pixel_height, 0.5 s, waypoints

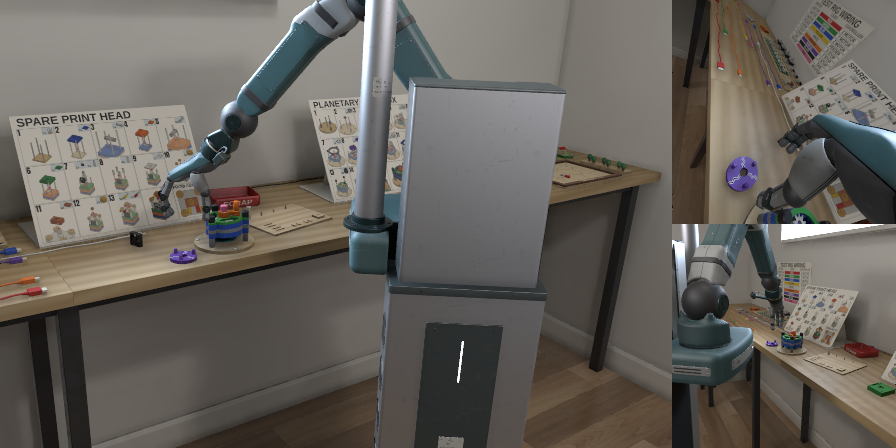R -298 459 1352, 0 100 0, -98 0 22, 68, tips 15 5 125, 24 88 126, 6 88 125. Base. Camera 558, 1 33 94, 100 -4 0

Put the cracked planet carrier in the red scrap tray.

R186234051500499500500t500500500i500500500m500500500 B500500500
